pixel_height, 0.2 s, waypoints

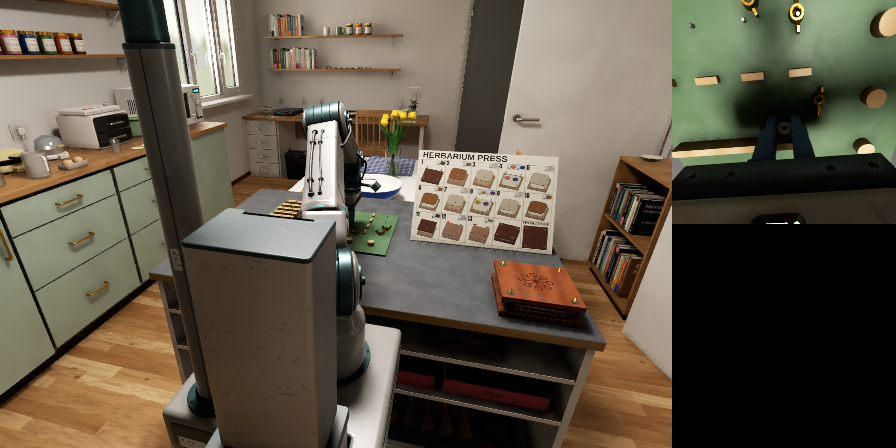R 46 533 1170, -1 100 0, -28 0 -96, 16. Base. Camera 560, 0 42 91, 100 1 0

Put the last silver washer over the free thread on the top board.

R354217053507508495494
